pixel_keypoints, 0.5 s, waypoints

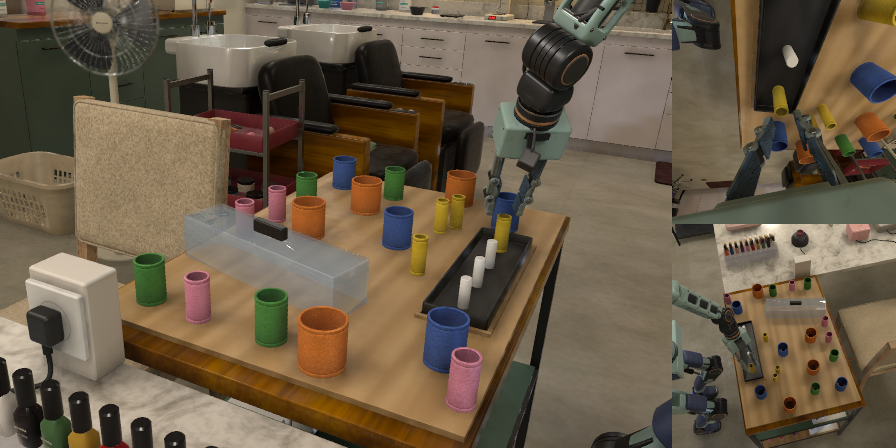R 279 -36 1042, -4 65 76, -100 -3 -2, 35. Base. Camera 443, 4 -93 -37

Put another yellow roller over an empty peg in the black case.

R661354533668442521635436532
